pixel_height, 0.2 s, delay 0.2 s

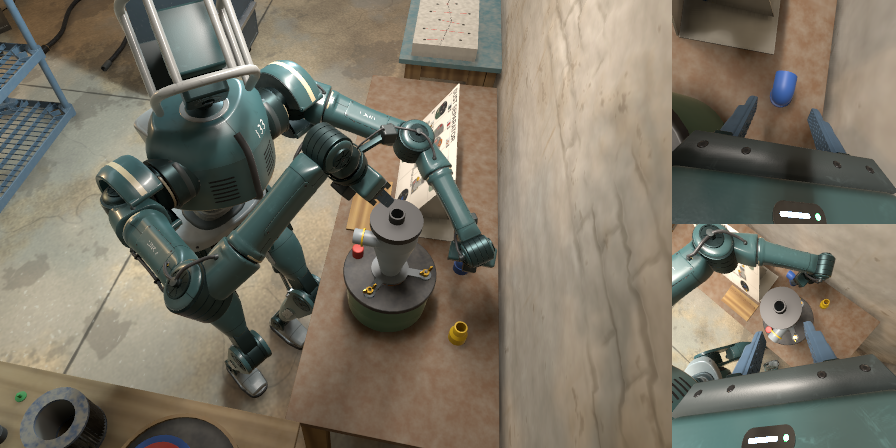R 66 686 620, 41 85 34, 63 0 -78, 54. L 339 1088 743, 15 85 51, 97 -1 -26, 71. Base. Camera 1198, -1 78 62, 100 1 0

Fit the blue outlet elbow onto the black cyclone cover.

R375190513 L464260074500501500500 B500500500
